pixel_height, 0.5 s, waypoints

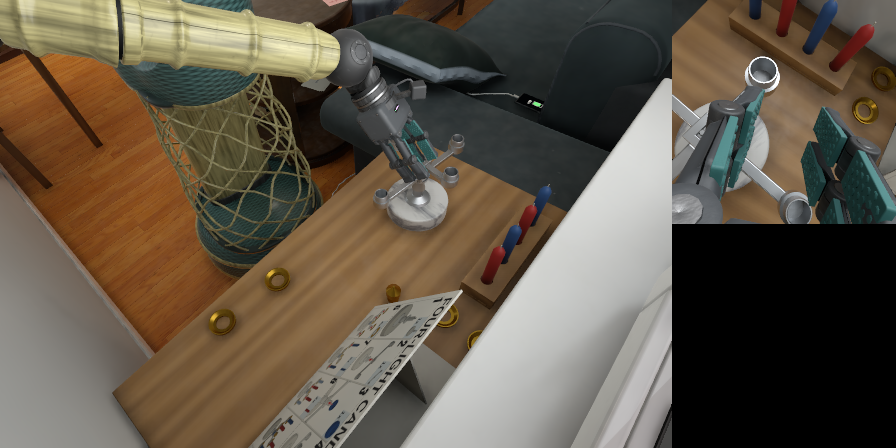R 107 540 538, 53 81 -25, -42 -1 -91, 43. Base. Camera 752, -7 80 60, 100 9 0

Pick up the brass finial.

R408201172506447526500 B500500500
